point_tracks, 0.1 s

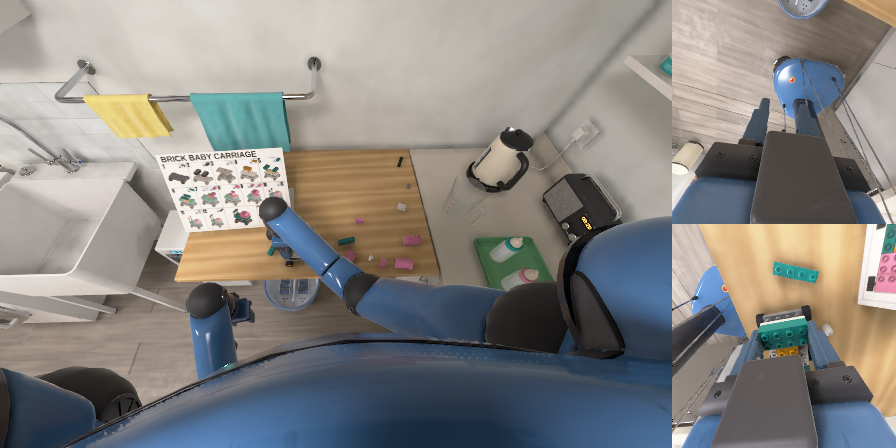R -168 78 837, 0 51 86, -3 -86 51, 63. L -271 276 701, 0 51 86, 98 -15 9, 40. Base. Head -10 59. Camera 834, 0 -52 -86
0: (280.0, 228.4, 0.734)
1: (285.8, 256.4, 0.816)
2: (287.4, 234.9, 0.858)
10: (225.9, 309.5, 0.598)
11: (252.4, 316.1, 0.703)
12: (231.3, 319.9, 0.698)
base: (0.000, 0.000, 0.000)
head: (-0.173, 1.031)

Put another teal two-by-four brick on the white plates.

0: (280.8, 229.2, 0.740)
1: (286.7, 255.8, 0.824)
2: (288.2, 236.9, 0.861)
10: (225.9, 308.6, 0.599)
11: (252.4, 315.5, 0.704)
12: (231.2, 319.3, 0.699)
base: (0.000, 0.000, -0.001)
head: (-0.175, 1.031)
